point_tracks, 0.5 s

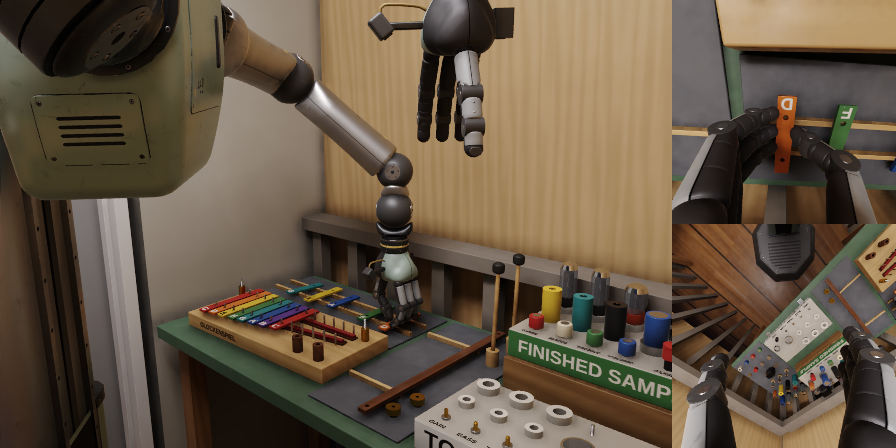R 133 -100 674, 2 97 23, -4 -23 97, 126, tips 0 -75 145, 23 74 147, 0 74 147, -23 74 147. L 126 196 1303, 3 97 24, -68 -16 71, 13, tips 0 16 145, 23 -14 146, 0 -14 147, -23 -14 146. Base. Camera 531, -3 -97 -24
0: (457.9, 19.1, 0.646)
1: (472.3, 139.4, 0.603)
2: (441.4, 127.5, 0.745)
3: (0.000, -0.075, 0.145)
4: (0.023, 0.074, 0.147)
5: (0.000, 0.074, 0.147)
6: (-0.023, 0.074, 0.147)
10: (393.7, 261.2, 1.274)
11: (388.2, 312.8, 1.314)
12: (399.7, 316.8, 1.291)
13: (0.000, 0.016, 0.145)
14: (0.023, -0.014, 0.146)
15: (0.000, -0.014, 0.147)
16: (-0.023, -0.014, 0.146)
base: (0.000, 0.000, 0.000)

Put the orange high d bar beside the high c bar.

0: (457.6, 18.9, 0.646)
1: (472.1, 139.4, 0.603)
2: (441.2, 127.4, 0.745)
10: (393.4, 261.4, 1.275)
11: (389.3, 313.4, 1.313)
12: (398.1, 316.5, 1.295)
13: (0.000, 0.012, 0.145)
14: (0.023, -0.010, 0.146)
15: (0.000, -0.009, 0.147)
16: (-0.023, -0.010, 0.146)
